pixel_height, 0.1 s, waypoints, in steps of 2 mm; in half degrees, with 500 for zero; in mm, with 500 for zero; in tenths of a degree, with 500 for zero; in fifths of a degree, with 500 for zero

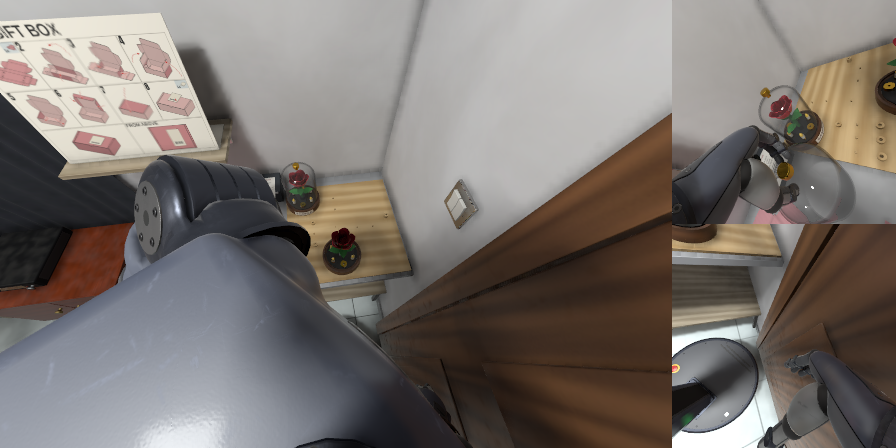R 183 732 -128, -34 90 -27, 60 43 68, 96, tips 15 -12 123, 21 106 124, 4 106 125, -13 107 122, -28 104 102. L -275 629 457, 0 100 0, -61 0 -79, 34, tips 15 -22 125, 24 -72 125, 7 -71 126, -10 -40 66, -21 -39 60. Base. Head 51 60. Camera 1625, 0 87 50, 100 0 0

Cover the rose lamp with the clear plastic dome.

R407409447500500500500 L255198498499500500488t500494500i500504500m500506500r500500500l500500500 B500500500 E495499
